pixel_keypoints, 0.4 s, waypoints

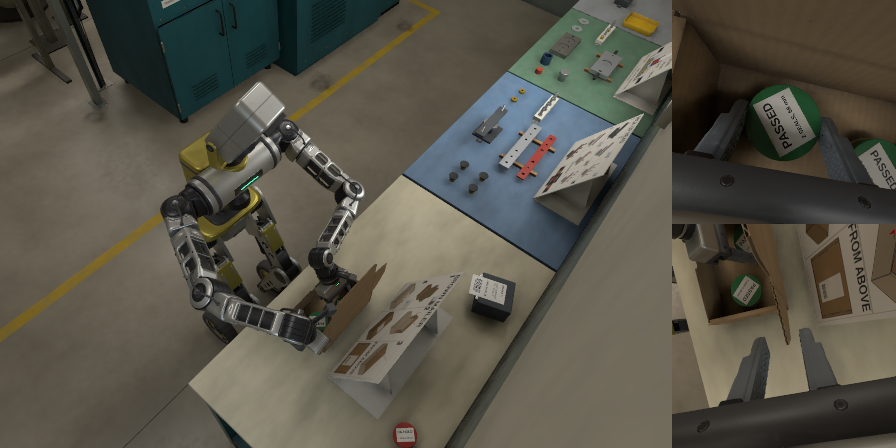R -54 298 1269, 18 30 94, 77 55 -33, 30. L 26 265 1549, 35 78 53, -64 61 -47, 67. Base. Camera 1444, 6 -57 -82

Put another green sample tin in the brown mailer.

R468659500 L494580500497635498516604502 B500500500
